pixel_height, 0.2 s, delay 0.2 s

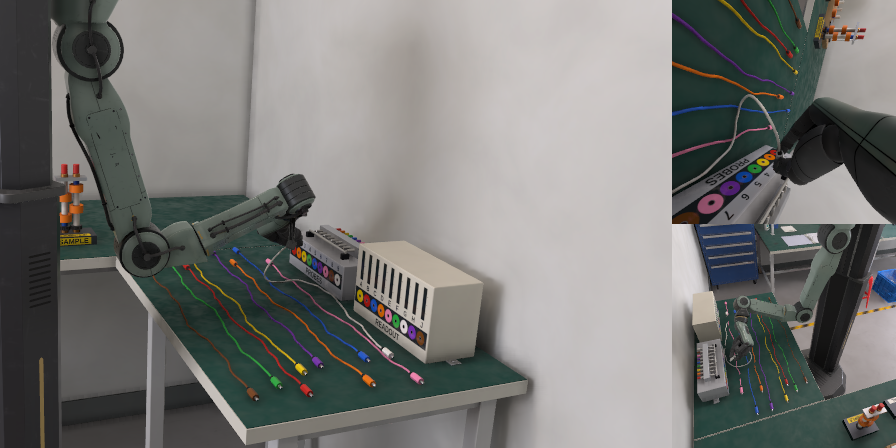R -62 561 1916, 46 58 67, -87 14 47, 0, tips 18 43 148, 22 68 150, 8 54 76, -14 51 68. Base. Camera 663, 2 26 97, 100 -8 0

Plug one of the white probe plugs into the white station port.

R308262082508549509500t506531487i505469485m500500500r500500499 B500500500
